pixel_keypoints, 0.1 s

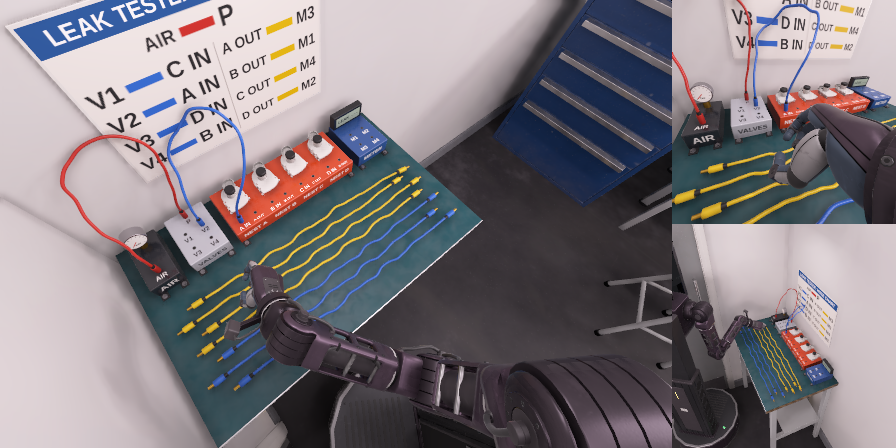R -187 126 621, -64 27 72, 2 -93 37, 10, tips 14 23 90, 15 55 91, 5 37 62, -8 34 55, -17 33 50. Base. Camera 1525, 4 -45 -89

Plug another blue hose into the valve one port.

R431589494405623490404596493t500500500m500500500l500500500
